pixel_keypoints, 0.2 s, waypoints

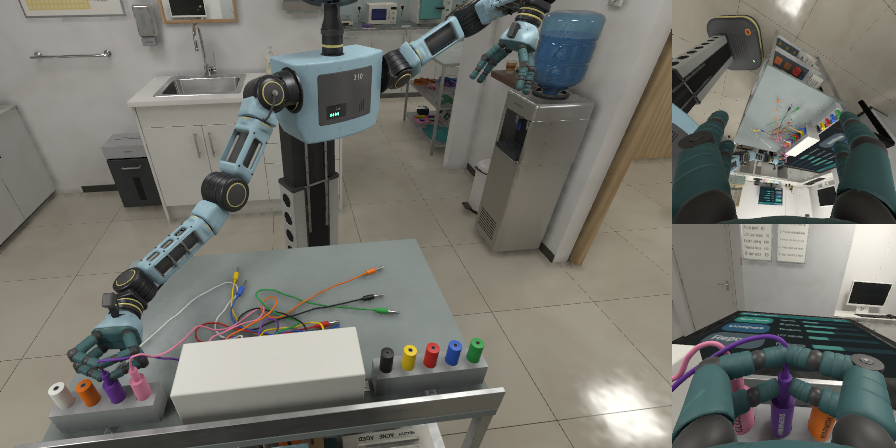R -408 270 652, 15 59 -79, -99 3 -16, 0, tips 19 -2 107, 19 7 106, -19 11 107, -19 -11 107. L 412 -359 944, -33 89 33, 57 46 -67, 112, tips 19 66 131, 19 -66 131, -19 -66 131, -19 66 131. Base. Camera 734, -1 -82 -57

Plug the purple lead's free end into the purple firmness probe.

R288648501273730501261732501t500495499i500498497m500495496r500504496 L685211497685295498640279498 B500500500
